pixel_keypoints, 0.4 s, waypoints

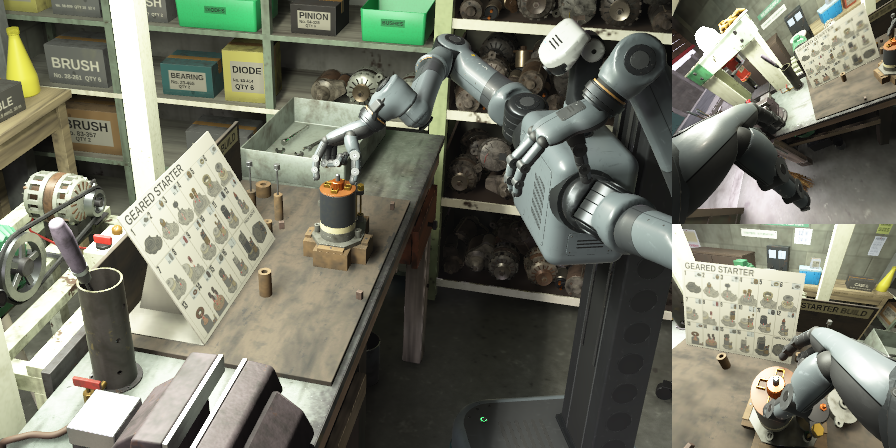R -3 -106 1890, -15 99 -1, -92 -13 36, 46, tips 17 2 124, 27 85 125, 6 44 72, -13 40 65. L 332 -71 1332, 1 87 49, 100 -5 7, 96, tips 17 13 122, 29 -106 123, 6 -107 125, -18 -107 121. Base. Camera 1848, -1 -87 -49

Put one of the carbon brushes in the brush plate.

R506343498510426498485422497t500505500i500496500m500499503r500501502 L720323499747428500674433500 B500500500
